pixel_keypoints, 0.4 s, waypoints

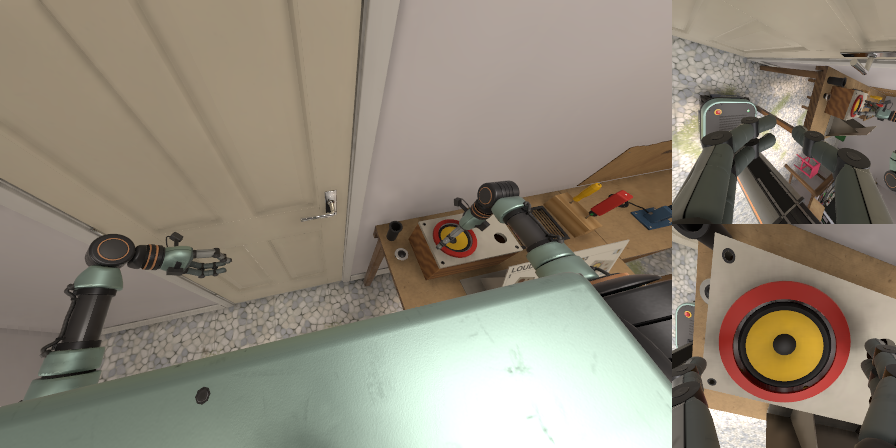R 436 39 807, 0 51 86, 84 -46 27, 126, tips 0 -91 136, 12 89 137, -12 89 137. L -325 114 645, 64 22 74, 69 -59 -42, 17, tips 0 17 145, 12 -16 147, -12 -17 147. Base. Camera 1670, 0 -51 -86

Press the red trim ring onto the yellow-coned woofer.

R638487494606528494634500495t500511507i500491506m500493505 L338551500389553503385561497t500500500i500500500m500500500 B500500500
